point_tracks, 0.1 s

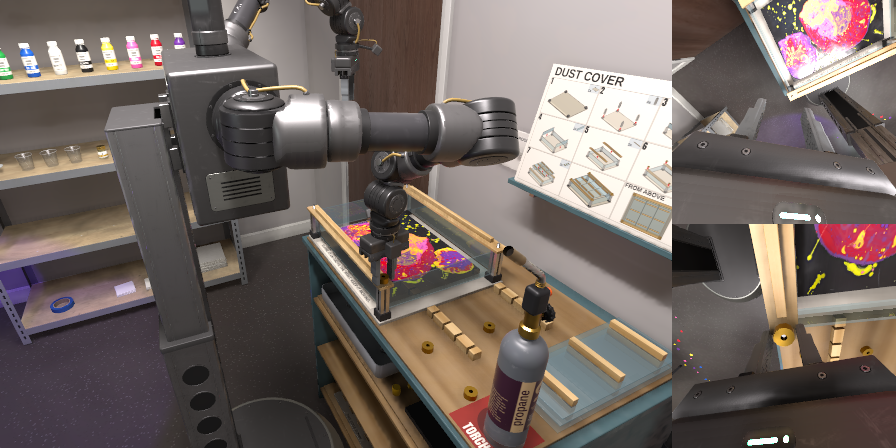R 115 128 1036, 3 88 48, 86 -27 44, 33. L 36 -376 1276, 3 88 48, -27 47 -84, 50. Base. Camera 1588, -3 -88 -48
0: (383.6, 232.8, 0.979)
1: (373.6, 279.3, 1.025)
2: (391.3, 272.2, 1.048)
10: (346.3, 54.2, 1.218)
11: (344.2, 99.7, 1.246)
12: (349.9, 94.5, 1.305)
base: (0.000, 0.000, 0.000)

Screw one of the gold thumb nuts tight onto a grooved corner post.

0: (383.5, 232.8, 0.979)
1: (378.0, 281.6, 1.016)
2: (386.9, 270.1, 1.057)
10: (346.3, 54.1, 1.218)
11: (344.1, 99.7, 1.246)
12: (349.9, 94.4, 1.305)
